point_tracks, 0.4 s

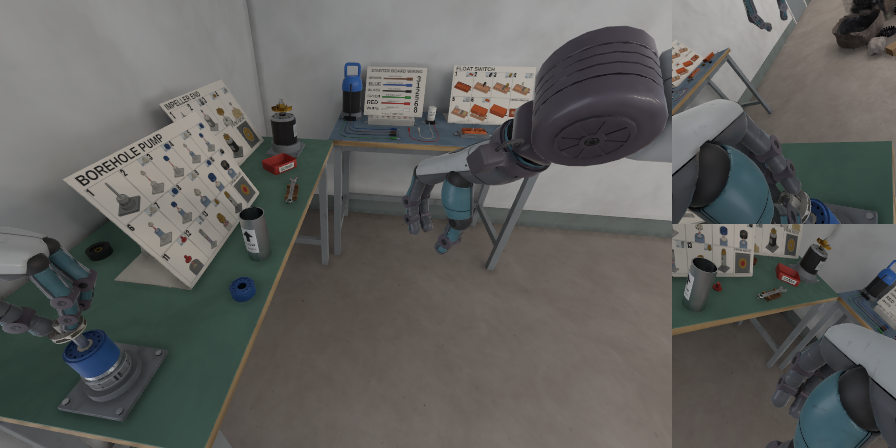R 153 14 450, -1 80 60, -35 -56 75, 34, tips 21 31 153, 34 85 155, 9 85 154. L -368 123 369, 7 79 60, -88 34 -34, 9, tips 22 -42 153, 34 -71 155, 9 -71 154. Base. Camera 493, 0 -80 -60
0: (449.0, 161.8, 0.379)
1: (441.1, 241.8, 0.430)
2: (420.7, 222.3, 0.471)
3: (0.021, 0.031, 0.153)
4: (0.034, 0.085, 0.155)
5: (0.009, 0.085, 0.154)
10: (-21.9, 249.3, 0.296)
11: (40.8, 321.8, 0.364)
12: (67.6, 311.9, 0.374)
13: (0.022, -0.042, 0.153)
14: (0.034, -0.071, 0.155)
15: (0.009, -0.071, 0.154)
base: (0.000, 0.000, 0.000)

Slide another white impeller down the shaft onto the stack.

0: (449.0, 161.8, 0.379)
1: (441.1, 241.8, 0.430)
2: (420.6, 222.2, 0.470)
4: (0.033, 0.086, 0.155)
10: (-19.1, 252.1, 0.299)
11: (46.9, 322.0, 0.368)
12: (65.3, 315.2, 0.374)
13: (0.023, -0.046, 0.152)
14: (0.033, -0.068, 0.154)
